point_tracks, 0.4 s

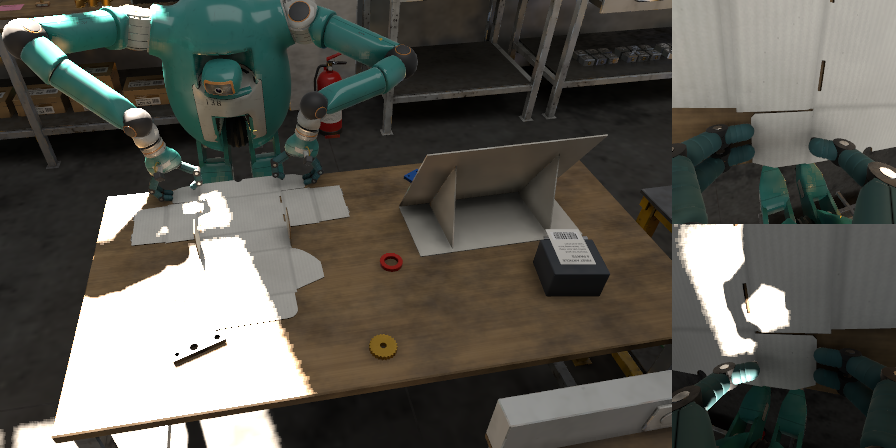R -412 -85 1448, 30 68 67, -94 34 7, 52, tips 0 -32 130, 12 37 132, -12 37 132. L -122 -122 1490, -28 76 59, -94 -9 -33, 52, tips 0 33 129, 12 -37 132, -12 -37 132. Base. Camera 902, 0 -75 -66
0: (160.3, 158.1, 1.368)
1: (195.3, 187.1, 1.446)
2: (170.9, 196.4, 1.450)
3: (0.000, -0.032, 0.130)
4: (0.012, 0.037, 0.132)
5: (-0.012, 0.037, 0.132)
10: (302.0, 143.1, 1.419)
11: (278.8, 177.8, 1.478)
12: (303.8, 180.9, 1.502)
13: (0.000, 0.033, 0.129)
14: (0.012, -0.037, 0.132)
15: (-0.012, -0.037, 0.132)
base: (0.000, 0.000, 0.000)

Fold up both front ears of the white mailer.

0: (161.7, 150.4, 1.355)
1: (194.8, 180.9, 1.433)
2: (175.6, 188.4, 1.437)
4: (0.012, 0.026, 0.130)
5: (-0.012, 0.026, 0.130)
10: (298.8, 136.3, 1.405)
11: (277.7, 171.8, 1.465)
12: (297.6, 174.6, 1.485)
13: (0.000, 0.033, 0.130)
14: (0.012, -0.026, 0.130)
15: (-0.012, -0.026, 0.130)
